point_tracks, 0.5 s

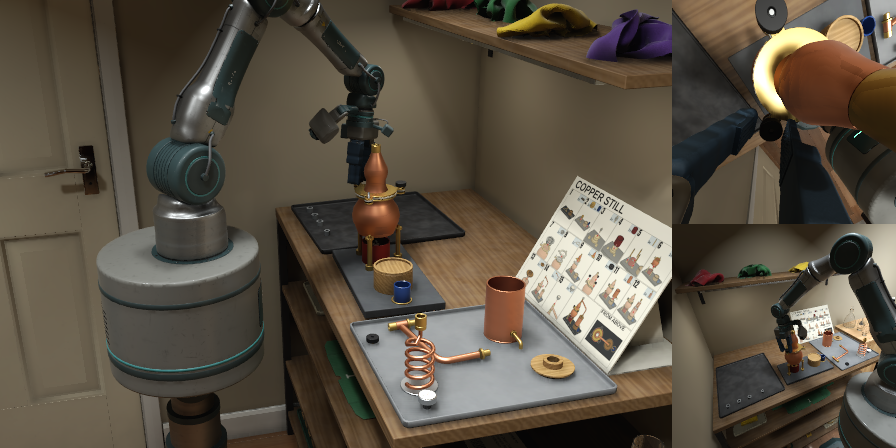R 48 -112 1951, -8 97 23, -54 15 -83, 34. Base. Camera 825, -2 -93 -36
0: (358.4, 130.5, 1.924)
1: (359.6, 177.2, 1.973)
2: (348.4, 179.4, 1.928)
base: (0.000, 0.000, 0.000)

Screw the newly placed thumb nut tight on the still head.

0: (355.8, 130.3, 1.926)
1: (355.1, 177.1, 1.975)
2: (363.9, 179.4, 1.926)
